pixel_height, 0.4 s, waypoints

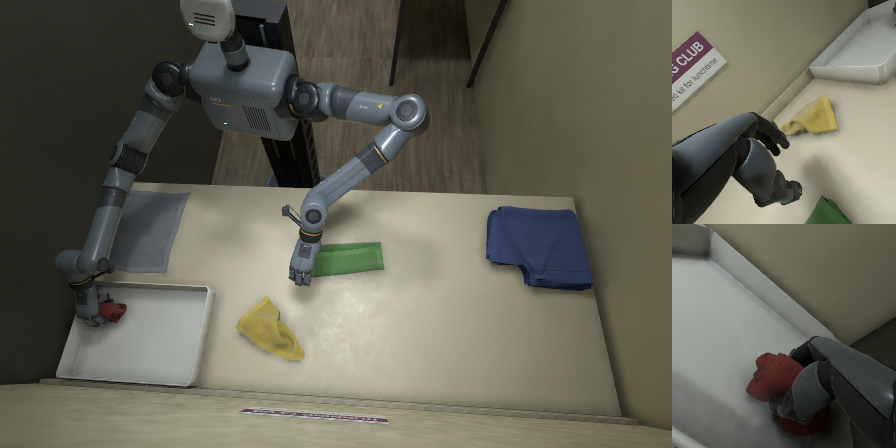R -802 1168 183, 1 100 -5, -4 -5 -100, 27, tips 17 26 124, 26 69 125, 6 69 125, -14 64 121. L -142 1044 290, -3 100 -7, 29 8 95, 49, tips 17 -14 123, 27 -80 124, 6 -80 125, -16 -80 121. Base. Camera 1196, -3 92 39, 100 4 0

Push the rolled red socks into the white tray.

R109311025500500500499t500499500i500501500m500500500r500502500 L301267152500500500501t500500500i500500500m500500500r500501500 B500500500
